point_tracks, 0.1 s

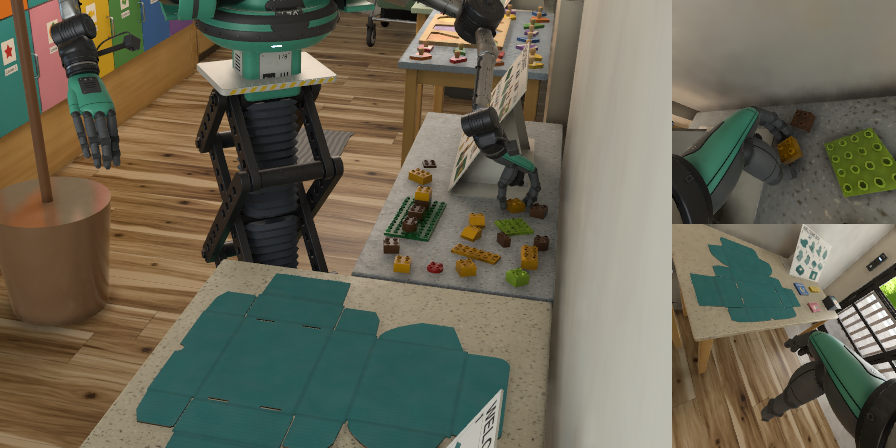R -422 -137 1643, -2 90 44, 44 40 -81, 96, tips 15 -12 123, 21 106 124, 4 106 125, -13 107 122, -28 104 102. L 401 -49 2000, -2 90 43, -92 15 -36, 46, tips 15 -16 124, 24 -77 125, 6 -78 125, -10 -41 66, -21 -39 60. Base. Camera 843, 2 -90 -44
0: (97.9, 85.0, 1.590)
1: (97.3, 138.1, 1.689)
2: (112.0, 159.2, 1.596)
3: (0.015, -0.012, 0.123)
4: (0.021, 0.106, 0.124)
5: (0.004, 0.106, 0.125)
6: (-0.013, 0.107, 0.122)
7: (-0.028, 0.104, 0.102)
10: (521.0, 150.4, 1.949)
11: (502.4, 203.1, 1.988)
12: (527.7, 198.9, 2.012)
13: (0.015, -0.016, 0.124)
14: (0.024, -0.077, 0.125)
15: (0.006, -0.078, 0.125)
16: (-0.010, -0.041, 0.066)
17: (-0.021, -0.039, 0.060)
base: (0.000, 0.000, 0.000)

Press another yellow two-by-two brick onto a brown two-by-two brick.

0: (97.8, 85.0, 1.590)
1: (97.3, 138.1, 1.689)
2: (111.9, 159.2, 1.596)
10: (521.2, 150.7, 1.949)
11: (502.7, 203.4, 1.988)
12: (527.8, 199.2, 2.012)
13: (0.014, -0.016, 0.124)
14: (0.024, -0.076, 0.125)
15: (0.006, -0.077, 0.126)
